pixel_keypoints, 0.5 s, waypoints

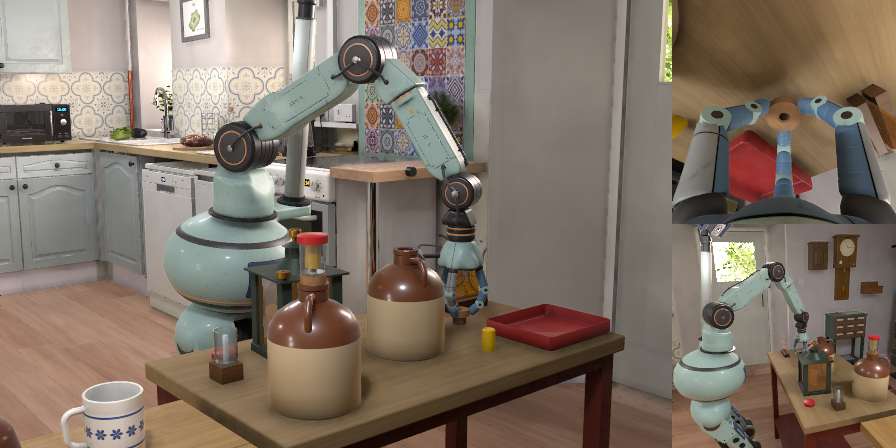R 265 180 1731, 1 99 16, 51 -14 85, 36, tips 0 -26 146, 22 13 146, -22 13 146. Base. Camera 498, -1 -99 -16

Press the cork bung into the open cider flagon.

R607439456603528459611523453t500510496i487492494m513492494
